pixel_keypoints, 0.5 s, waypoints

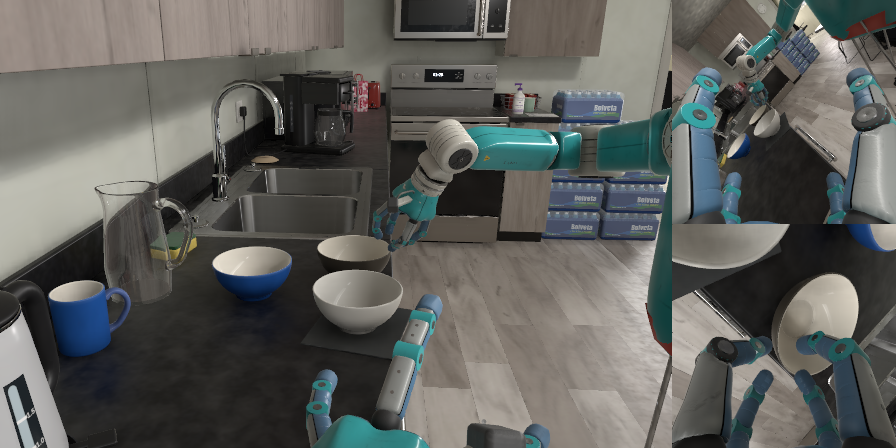R 104 25 1019, -41 72 56, -3 -63 78, 33, tips 0 -23 123, 24 0 123, 0 23 123, -23 0 123. L 58 126 368, 43 -22 88, 90 12 -41, 126, tips 0 73 123, 73 0 123, 0 -73 123, -73 0 123. Camera 456, 0 -95 -31

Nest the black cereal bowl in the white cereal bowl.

R584449506555535504552505508t500500500i500500500m500501500r499500500 L513907499
